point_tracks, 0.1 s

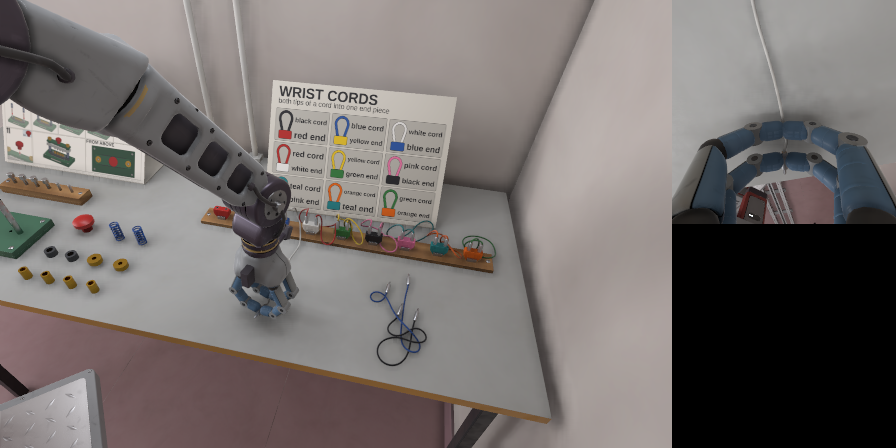R -131 152 719, -6 77 63, 92 29 -27, 0, tips 19 -6 130, 18 5 130, -18 9 130, -18 -9 130. Camera 622, 3 -74 -67
0: (261.1, 258.2, 0.643)
1: (260.5, 302.2, 0.722)
2: (269.7, 305.9, 0.716)
3: (0.019, -0.006, 0.130)
4: (0.018, 0.005, 0.130)
5: (-0.018, 0.009, 0.130)
6: (-0.018, -0.009, 0.130)

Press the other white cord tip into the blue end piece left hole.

0: (260.1, 251.2, 0.632)
1: (259.6, 296.7, 0.710)
2: (269.0, 300.4, 0.705)
3: (0.019, 0.013, 0.115)
4: (0.018, -0.022, 0.107)
5: (-0.018, -0.019, 0.108)
6: (-0.018, 0.019, 0.107)
